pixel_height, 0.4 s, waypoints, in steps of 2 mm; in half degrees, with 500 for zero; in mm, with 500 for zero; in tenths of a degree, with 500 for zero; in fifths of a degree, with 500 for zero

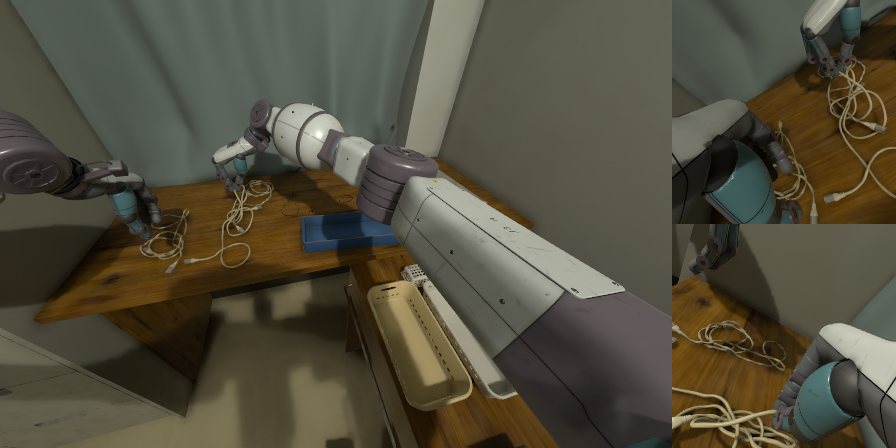R -339 382 647, -17 98 -1, -98 -17 -6, 0, tips 20 49 153, 25 63 155, 6 61 153. L -441 338 402, 0 100 1, 32 0 -95, 34, tips 21 -31 153, 30 -85 155, 6 -85 155. Base. Head -9 40. Camera 610, 0 64 77, 100 0 0

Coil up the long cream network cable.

R228172137500500500501t504525490i503482493m501495497 L147223136500499500499t500500500i500499500m500500500 B500500500 E501499
